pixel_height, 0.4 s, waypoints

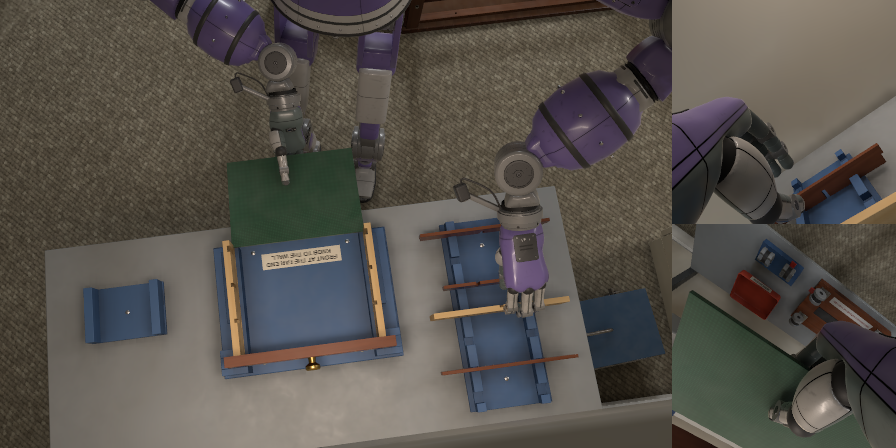R -98 1166 350, 13 -12 -98, 3 99 -12, 0, tips 16 40 123, 24 53 125, 5 54 125, -12 55 121. L 276 1029 117, 8 93 -36, -12 37 92, 27, tips 15 -26 124, 21 -68 125, 4 -68 125, -12 -68 121. Base. Camera 1193, 0 98 22, 100 0 0

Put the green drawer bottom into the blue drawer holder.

R285180037509500501500t503529485i495482491m500492496r500498499 L507294163500499501501t500500500i500500500m500500500r500500500 B500500500
